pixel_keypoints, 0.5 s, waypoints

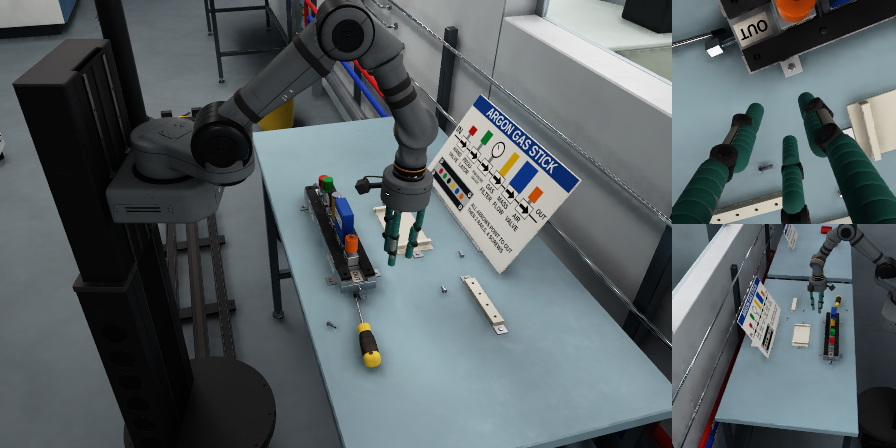R 132 62 1222, -6 81 58, -59 -50 64, 41. Base. Camera 846, 0 -81 -59

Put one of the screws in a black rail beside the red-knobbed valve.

R584471514574550510579526517 B500500500
